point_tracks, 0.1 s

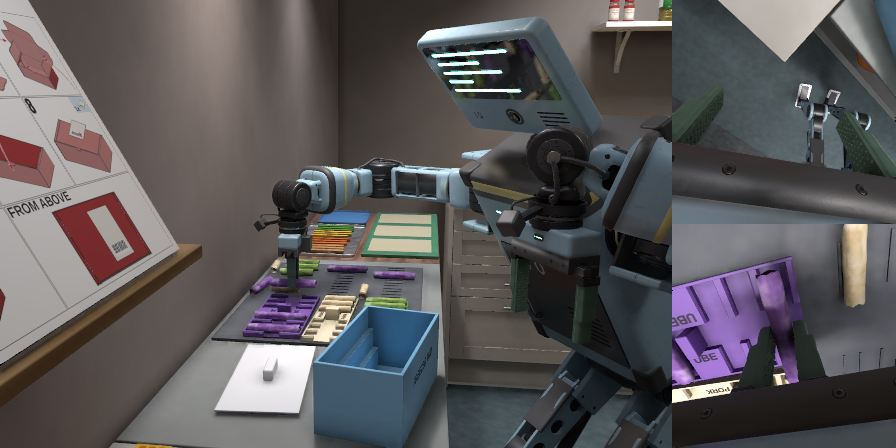R -103 136 1568, 0 98 21, 14 -21 97, 19. L 272 119 833, 0 98 21, -36 -20 91, 110. Base. Camera 519, 0 -98 -21
0: (291.4, 231.1, 1.543)
1: (290.4, 282.0, 1.549)
2: (293.7, 277.3, 1.587)
10: (554.4, 224.3, 0.808)
11: (516.1, 300.4, 0.892)
12: (583.3, 333.8, 0.774)
base: (0.000, 0.000, 0.000)

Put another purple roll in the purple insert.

0: (291.9, 233.5, 1.544)
1: (290.9, 284.5, 1.551)
2: (294.1, 279.7, 1.588)
10: (554.3, 224.5, 0.808)
11: (516.1, 300.6, 0.893)
12: (583.3, 334.0, 0.774)
